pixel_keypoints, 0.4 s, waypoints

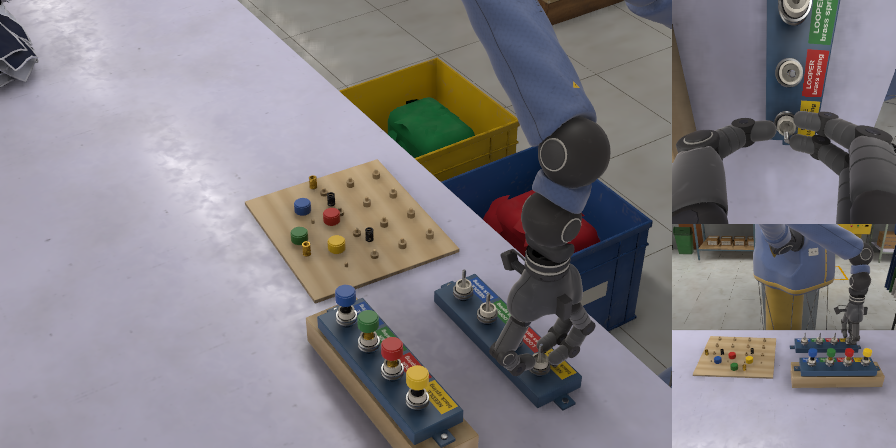R 292 197 1616, 5 78 62, 87 -34 36, 18, tips 0 -21 159, 15 20 160, -15 18 160. Base. Camera 2124, -4 -78 -62

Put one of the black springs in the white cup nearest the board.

R706605498689706497712688498t500498500i500502500m500504500 B500500500
